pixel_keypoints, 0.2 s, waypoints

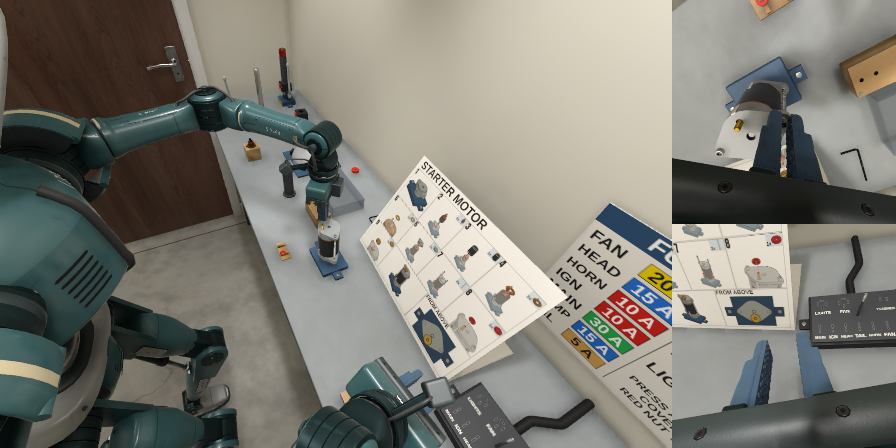R 126 239 438, 61 14 78, 58 60 -55, 24. L -32 -26 761, -3 70 71, 28 -68 68, 7. Base. Camera 673, 3 -70 -71

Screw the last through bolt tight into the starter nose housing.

L486426500488479497485487504 B500500500
